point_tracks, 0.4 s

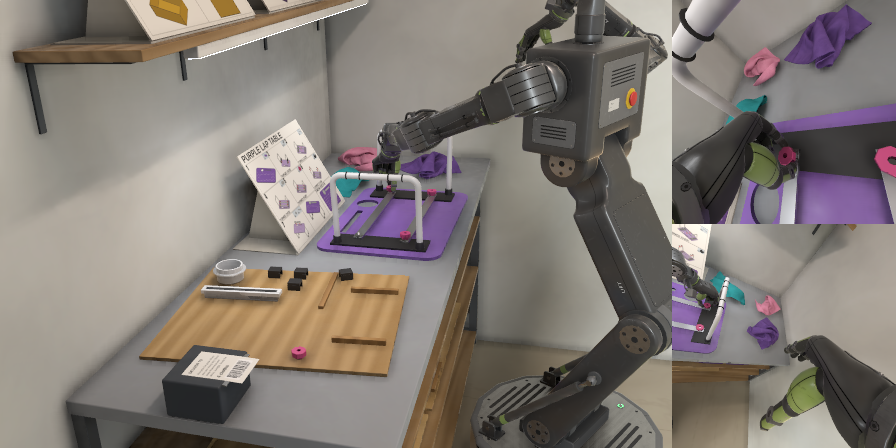R 598 -489 2077, 5 93 36, -69 -22 68, 96, tips 15 -12 123, 21 106 124, 4 106 125, -13 107 122, -28 104 102. L 176 -120 2196, 6 93 37, 19 35 -92, 15, tips 15 -26 124, 15 -67 125, 7 -45 70, -10 -42 62, -21 -41 56. Base. Camera 742, -5 -93 -36
0: (537.2, 17.9, 2.034)
1: (552.8, 60.8, 2.037)
2: (518.2, 58.3, 2.117)
3: (0.015, -0.012, 0.123)
4: (0.021, 0.106, 0.124)
5: (0.004, 0.106, 0.125)
6: (-0.013, 0.107, 0.122)
7: (-0.028, 0.104, 0.102)
10: (389.6, 148.4, 2.152)
11: (392.1, 186.8, 2.180)
12: (389.2, 183.6, 2.212)
13: (0.015, -0.026, 0.124)
14: (0.015, -0.067, 0.125)
15: (0.007, -0.045, 0.070)
16: (-0.010, -0.042, 0.062)
17: (-0.021, -0.041, 0.056)
base: (0.000, 0.000, 0.000)

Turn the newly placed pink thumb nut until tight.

10: (389.6, 148.4, 2.153)
11: (391.5, 186.1, 2.187)
12: (389.8, 184.2, 2.206)
13: (0.011, -0.041, 0.121)
14: (0.019, -0.052, 0.121)
16: (-0.010, -0.042, 0.061)
